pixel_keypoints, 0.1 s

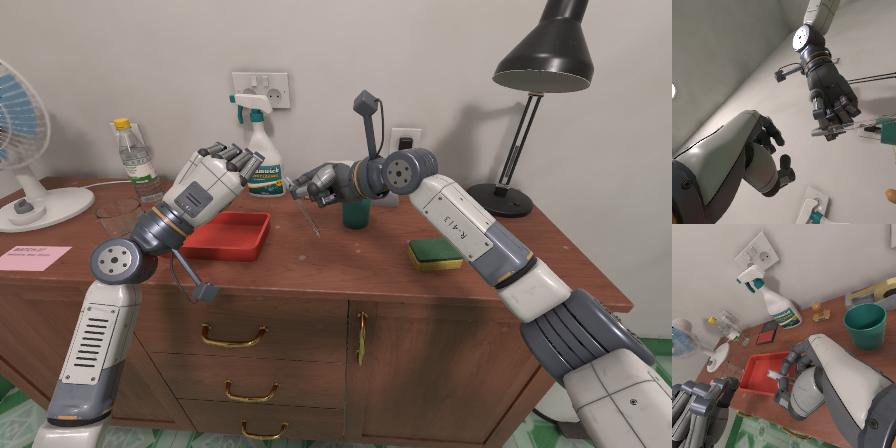R -83 -57 515, -93 34 16, 3 -36 93, 0, tips 17 35 106, 20 51 108, 6 45 65, -10 42 57, -22 41 52. L -137 -94 477, 28 -54 79, -68 48 56, 6, tips 17 -32 106, 18 -63 108, 7 -43 74, -10 -40 66, -22 -39 60. Camera 405, 0 -83 -57

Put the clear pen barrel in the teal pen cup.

R530398490464424506467420505t501504498i500496498m500500500r500500500l500500500 L353442461400411480406397489t500500500i500500500m500500500r500500500l501500499
